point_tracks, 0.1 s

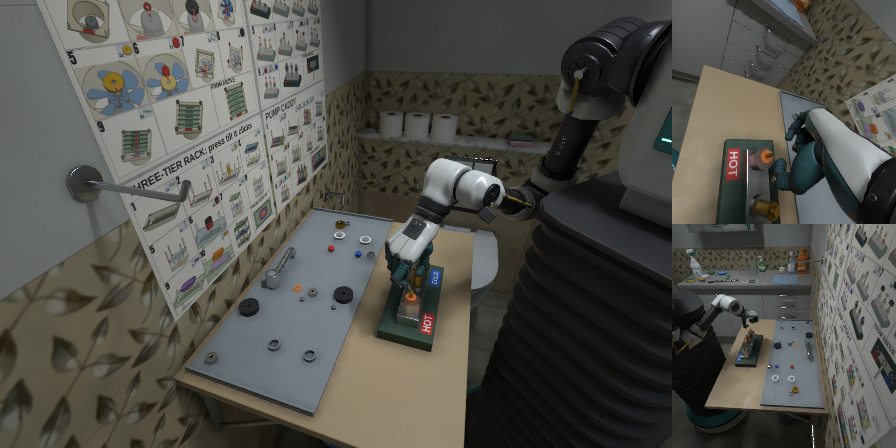R 154 120 709, 3 83 55, -77 37 -52, 18, tips 17 24 106, 17 70 107, 7 43 74, -10 40 66, -21 39 59. Base. Camera 638, -3 -84 -55
0: (414.5, 233.6, 0.643)
1: (414.6, 276.4, 0.719)
2: (402.7, 284.7, 0.699)
3: (0.017, 0.024, 0.106)
4: (0.017, 0.070, 0.107)
5: (0.007, 0.043, 0.074)
6: (-0.010, 0.040, 0.066)
7: (-0.021, 0.039, 0.059)
base: (0.000, 0.000, 0.000)

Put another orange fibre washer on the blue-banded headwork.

0: (414.8, 232.5, 0.646)
1: (414.9, 275.4, 0.721)
2: (403.0, 283.7, 0.701)
5: (0.007, 0.044, 0.073)
base: (0.007, 0.007, 0.000)
